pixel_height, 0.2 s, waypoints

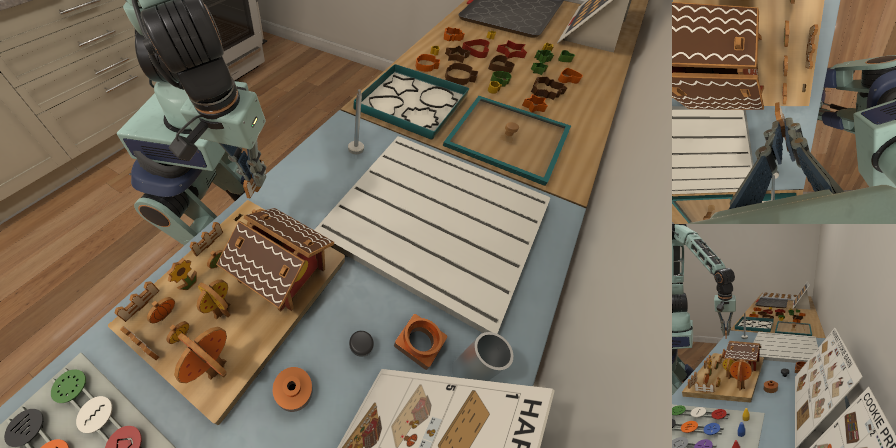R -153 449 459, 7 98 20, -95 1 30, 6. Base. Camera 609, 0 79 61, 100 0 0

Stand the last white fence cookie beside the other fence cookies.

R240175153500514501501 B500500500
